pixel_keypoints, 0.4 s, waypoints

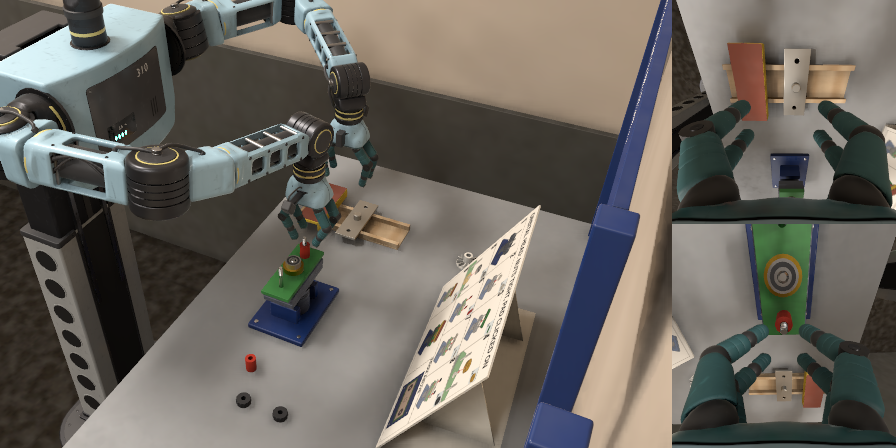R -52 14 1379, -2 78 63, -90 -29 33, 30, tips 19 -23 131, 19 23 131, -19 23 131, -19 -23 131. L 26 -115 1544, -1 78 63, 90 28 -33, 70, tips 19 43 131, 19 -43 131, -19 -43 131, -19 43 131. Base. Camera 1035, 1 -78 -63

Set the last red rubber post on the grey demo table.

R472450512486529510461517512i500500500m500500500r500500500 L512350500530429499491412501i500499500m500500500r500500500 B500500500
